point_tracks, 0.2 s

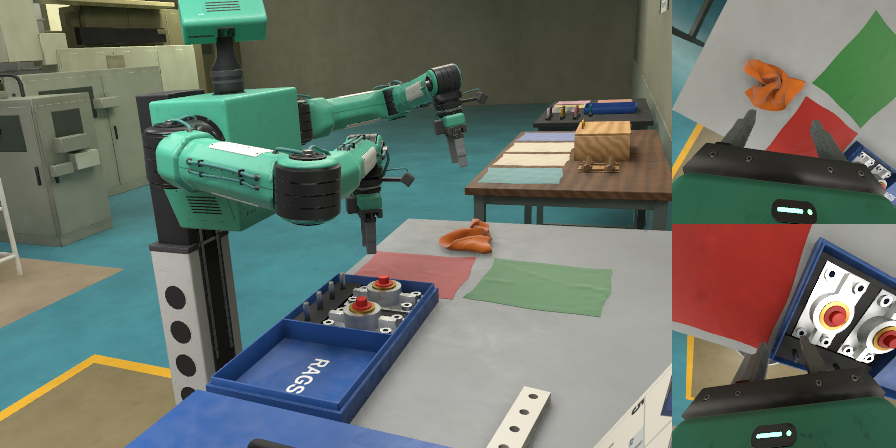R 73 45 1315, 6 96 27, 12 26 -96, 47. L 320 -166 1549, 23 95 21, 2 21 -98, 80. Base. Camera 526, -7 -96 -27
0: (365.4, 190.6, 1.283)
1: (365.6, 239.3, 1.347)
2: (370.8, 248.1, 1.283)
10: (449.2, 113.6, 1.524)
11: (462.2, 161.4, 1.500)
12: (453.8, 157.2, 1.598)
base: (0.000, 0.000, 0.000)

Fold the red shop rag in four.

0: (368.3, 190.4, 1.284)
1: (366.6, 239.3, 1.348)
2: (375.5, 247.7, 1.285)
10: (445.3, 120.0, 1.520)
11: (460.1, 167.7, 1.500)
12: (447.1, 163.8, 1.595)
